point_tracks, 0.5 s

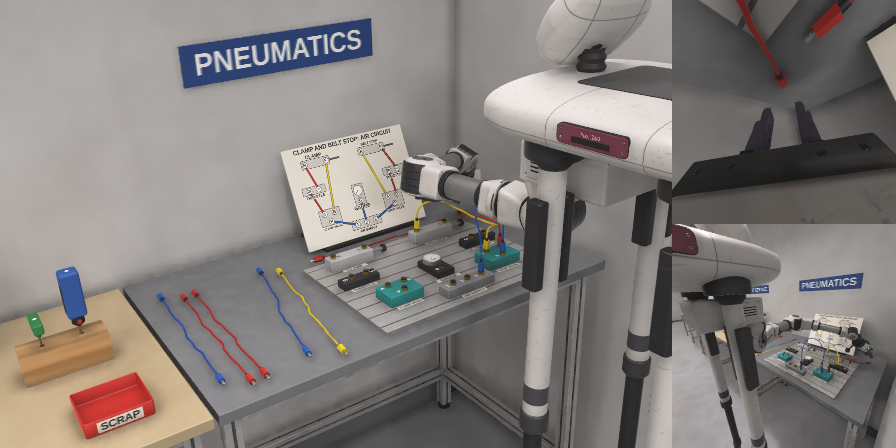R 387 -90 2253, 11 43 90, -99 3 11, 31. Base. Camera 892, -6 -92 -39
0: (461.2, 175.2, 2.145)
1: (467.7, 193.8, 2.250)
2: (451.0, 194.3, 2.255)
base: (0.000, 0.000, 0.000)

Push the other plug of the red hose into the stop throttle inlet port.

0: (462.5, 184.4, 2.159)
1: (467.2, 200.2, 2.268)
2: (450.7, 200.9, 2.272)
